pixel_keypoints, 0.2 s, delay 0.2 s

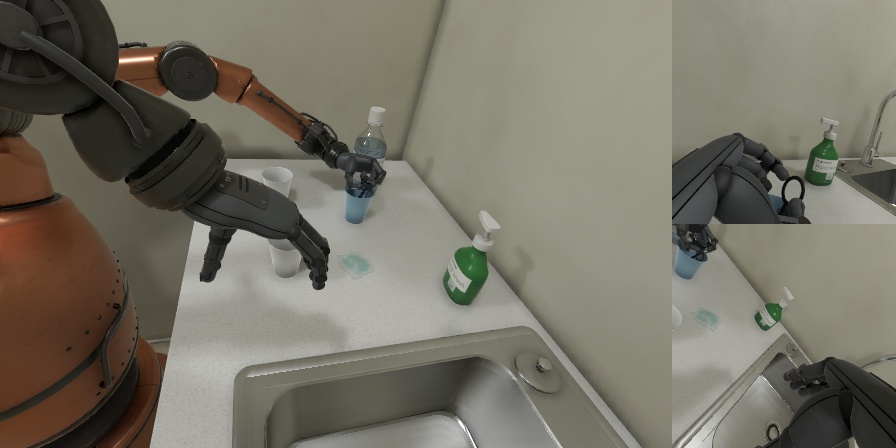R -71 43 303, -12 78 61, 97 -4 25, 81, tips 13 -10 103, 18 89 104, 3 90 105, -11 90 102. L 72 -78 677, 14 85 -50, -99 16 -1, 14, tips 14 -18 91, 15 -51 92, 6 -38 54, -8 -36 48. Camera 443, 12 -78 -61

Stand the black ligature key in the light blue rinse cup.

R424396499 L522385499523447499542442500t500502500i500498500m500500500r500500500
